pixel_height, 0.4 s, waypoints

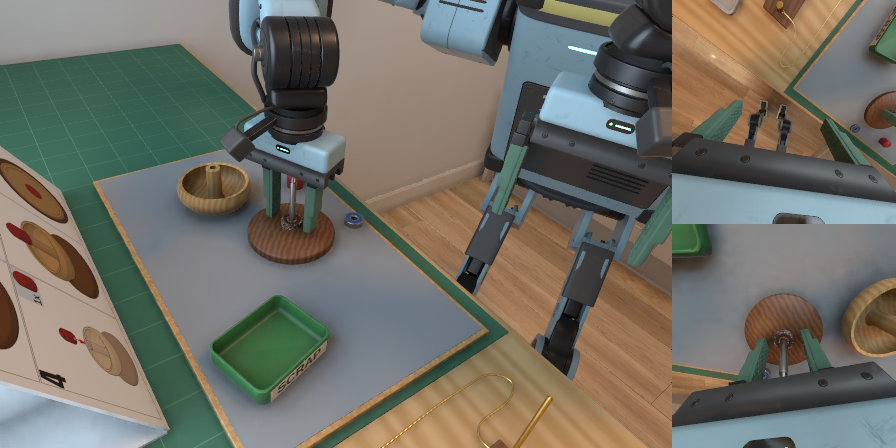R -24 381 487, 0 100 -1, -88 0 48, 46. L 233 250 335, 0 100 0, -86 0 51, 110. Base. Camera 426, 6 63 78, 100 -9 0

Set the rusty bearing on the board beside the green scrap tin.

R291214043500500500500 L567222176
